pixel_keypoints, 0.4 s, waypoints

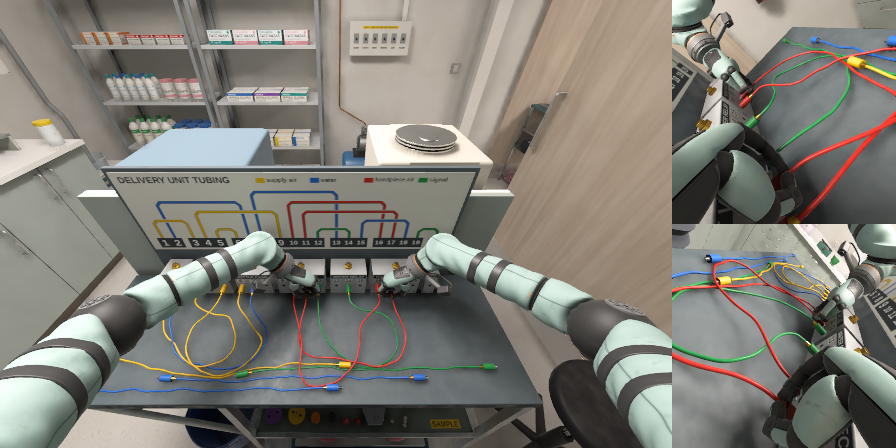R 152 204 692, -1 77 64, -100 -4 3, 0, tips 16 30 90, 16 44 91, 5 38 52. L -84 204 691, -2 80 60, -100 2 -6, 0, tips 16 -35 90, 15 -49 92, 5 -38 53. Base. Head 0 38. Camera 642, 0 -77 -64

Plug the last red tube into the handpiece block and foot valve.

R561560519557602518547601517t500505498i501495497m500500500 L468557517465601515473601516t500496498i501504498m500500500 B500500500 E500499
